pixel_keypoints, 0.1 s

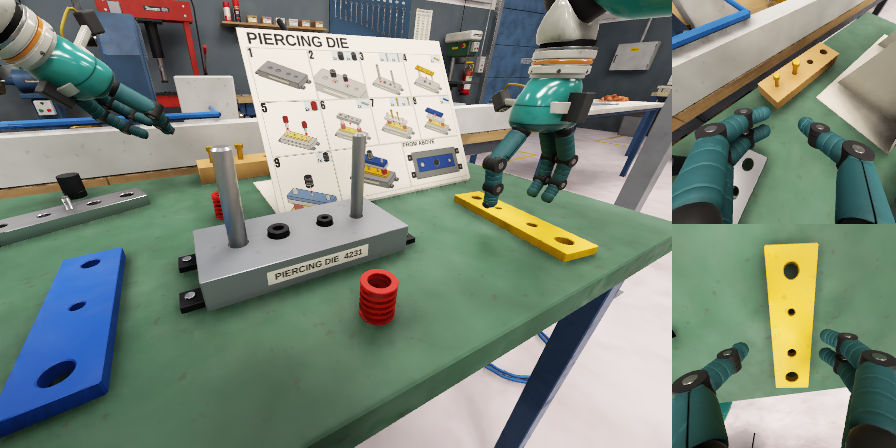R 261 -44 403, -1 89 46, 94 -15 30, 79, tips 0 -49 145, 12 47 147, -12 48 147. L -292 -156 447, 24 24 94, 95 16 -28, 30, tips 0 24 145, 12 -23 147, -12 -23 147. Base. Head 5 28. Camera 1049, 0 -89 -47

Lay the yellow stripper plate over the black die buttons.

R709320505654460506703449503t500503500i500498500m500498500 L230266499329353498304351501t500500500i500500500m500500500 B500500500
